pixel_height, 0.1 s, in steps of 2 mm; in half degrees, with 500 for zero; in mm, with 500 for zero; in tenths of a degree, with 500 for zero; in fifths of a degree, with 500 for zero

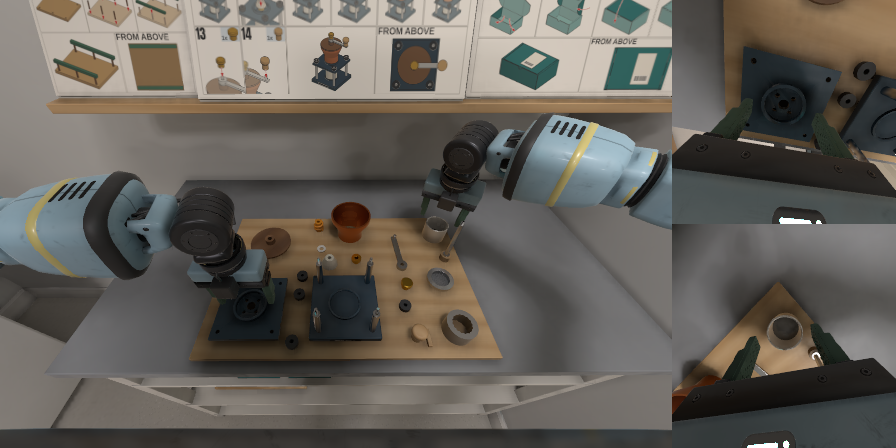R 261 411 431, 11 97 19, 87 -1 -50, 72. L -175 435 225, 0 100 0, 100 0 1, 84. Base. Head 0 46. Camera 1351, 0 72 70, 100 0 0

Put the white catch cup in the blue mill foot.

R437220459 L247299451 B500500500 E500499
